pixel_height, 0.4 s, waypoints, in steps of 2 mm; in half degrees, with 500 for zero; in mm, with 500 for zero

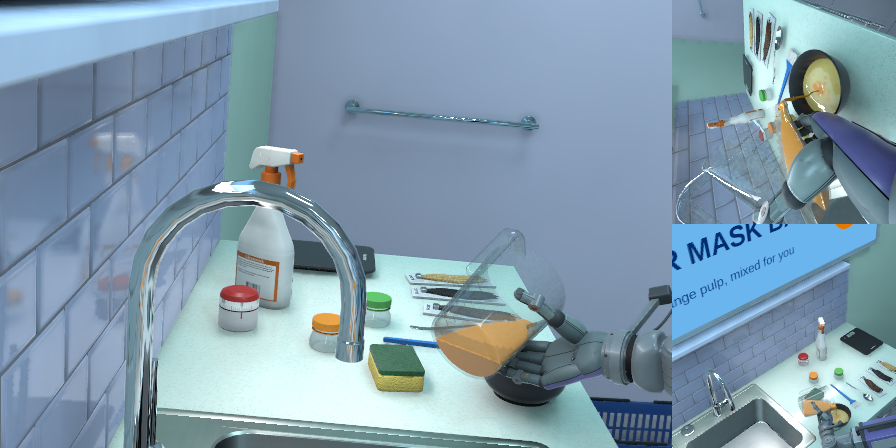R 255 389 1087, -92 -34 21, -12 74 66, 93, tips 15 -13 121, 20 114 113, 4 106 122, -13 103 120, -28 100 99. Camera 1436, 2 25 97, 100 -9 0

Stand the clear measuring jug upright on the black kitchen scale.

R505311529519500484500t500525502i500490504m501488502r502489502l500500500
